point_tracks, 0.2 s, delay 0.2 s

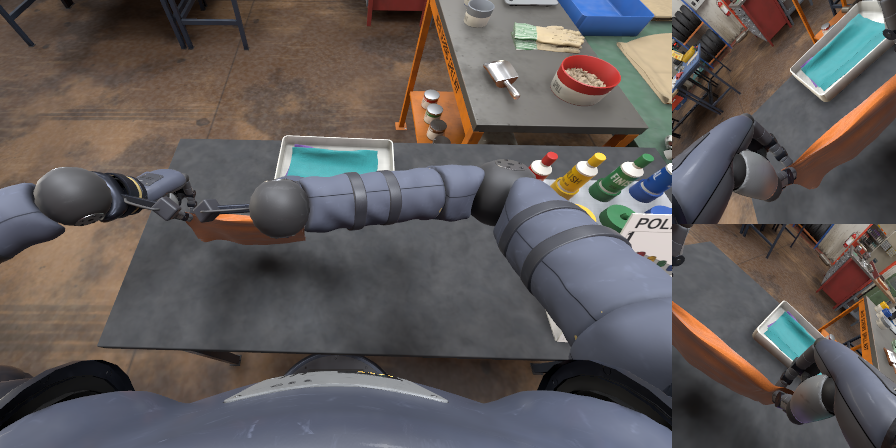R -89 -12 579, 0 50 87, -5 -87 50, 0, tips 15 39 123, 17 54 125, 6 45 63, -10 43 56, -22 42 51. L -293 -24 587, 0 50 87, -19 85 -49, 0, tips 15 -38 123, 17 -53 124, 7 -45 63, -10 -43 56, -22 -42 51. Base. Head 0 60. Camera 1504, 0 -50 -87
0: (279.9, 178.7, 0.475)
1: (289.5, 221.3, 0.574)
2: (289.8, 212.6, 0.584)
3: (0.015, 0.039, 0.123)
4: (0.017, 0.054, 0.125)
5: (0.006, 0.045, 0.063)
6: (-0.010, 0.043, 0.056)
7: (-0.022, 0.042, 0.051)
10: (157.2, 172.3, 0.483)
11: (186.4, 215.4, 0.582)
12: (190.8, 207.1, 0.592)
13: (0.015, -0.038, 0.123)
14: (0.017, -0.053, 0.124)
15: (0.007, -0.045, 0.063)
16: (-0.010, -0.043, 0.056)
17: (-0.022, -0.042, 0.051)
base: (0.000, 0.000, 0.000)
head: (-0.001, 1.049)

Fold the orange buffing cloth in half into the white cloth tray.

0: (305.1, 171.6, 0.483)
1: (310.4, 214.8, 0.582)
2: (310.3, 206.4, 0.592)
3: (0.018, 0.064, 0.112)
4: (0.021, 0.029, 0.112)
5: (0.006, 0.044, 0.064)
7: (-0.021, 0.042, 0.051)
10: (183.8, 165.5, 0.490)
11: (208.1, 209.2, 0.589)
12: (212.1, 201.1, 0.599)
13: (0.018, -0.063, 0.112)
14: (0.022, -0.029, 0.112)
17: (-0.022, -0.042, 0.052)
head: (-0.001, 1.047)
